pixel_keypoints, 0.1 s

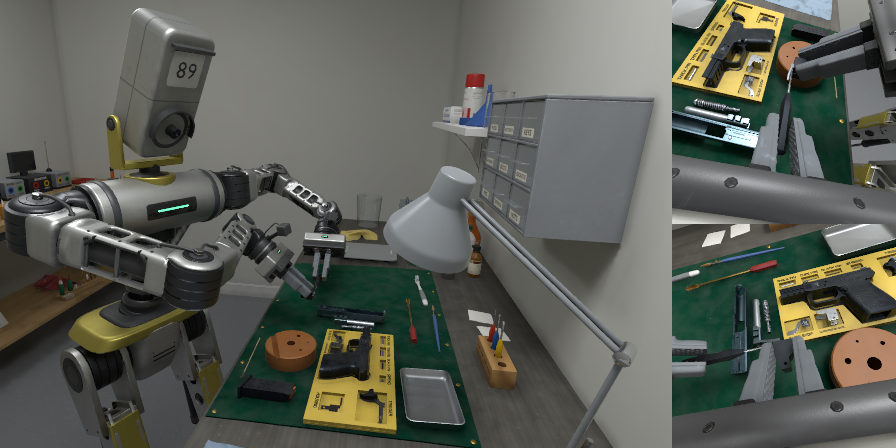R -70 152 956, 73 67 7, -13 25 -96, 19. L -42 132 1048, -11 77 -63, -99 -7 9, 13. Base. Camera 1401, 4 -96 -27

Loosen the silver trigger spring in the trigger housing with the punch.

R432543501470591493469596513 L490519505480573505488573506 B500500500
